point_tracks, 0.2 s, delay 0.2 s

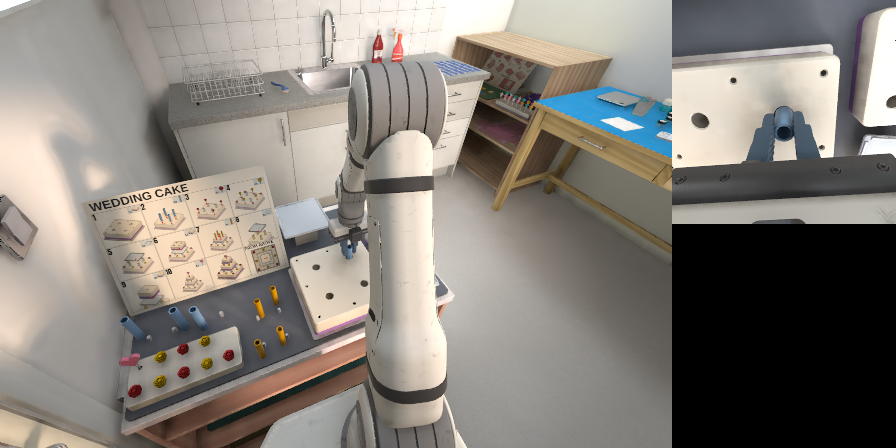R 38 75 850, 0 72 69, 92 -27 28, 18. Base. Camera 744, 0 -73 -69
0: (349.3, 218.7, 0.767)
1: (341.8, 250.6, 0.844)
2: (353.7, 246.8, 0.855)
base: (0.000, 0.000, 0.000)

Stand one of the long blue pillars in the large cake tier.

0: (349.2, 218.7, 0.767)
1: (339.0, 251.7, 0.842)
2: (357.1, 245.8, 0.858)
